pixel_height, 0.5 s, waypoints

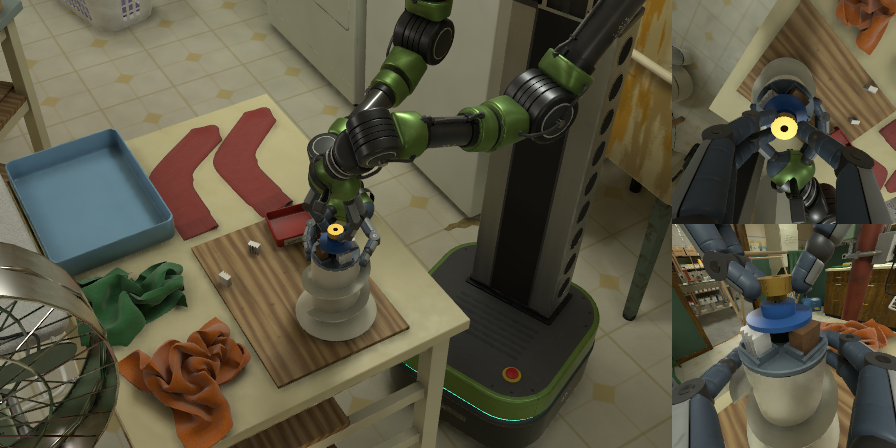R -4 1152 1111, -23 17 -96, -97 0 23, 81, tips 0 -50 145, 12 48 146, -12 49 146. L -5 1078 1104, 2 100 0, -91 2 41, 19, tips 0 21 145, 12 -15 146, -12 -15 146. Base. Camera 1309, 0 70 72, 100 0 0

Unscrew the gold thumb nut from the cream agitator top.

R336255154502500499485t500531496i500476498m500475498 L334227232500515502505t500503500i500497501m500497500
